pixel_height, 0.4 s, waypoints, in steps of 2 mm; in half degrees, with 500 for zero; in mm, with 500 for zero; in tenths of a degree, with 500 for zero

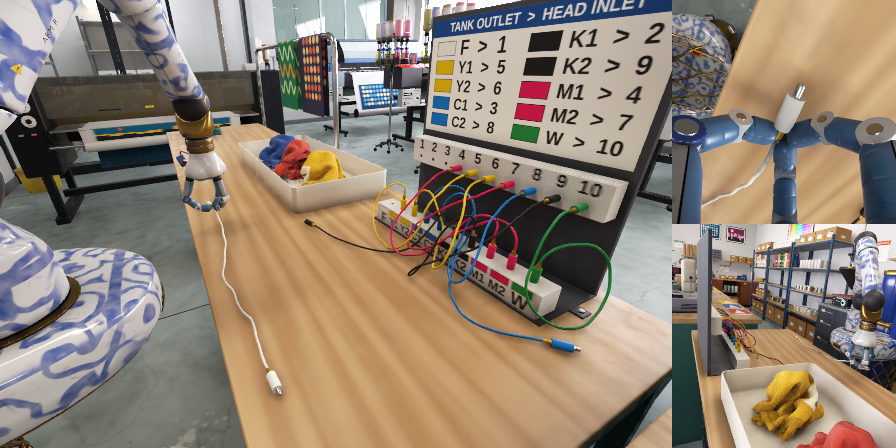R -312 317 750, 1 100 1, 89 -1 45, 4, tips 0 -15 132, 9 6 131, -4 3 131. Base. Camera 1190, -1 44 90, 100 3 0

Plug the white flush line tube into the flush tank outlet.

R250183468499500500496t500506497i494496496m506495495 B500500500
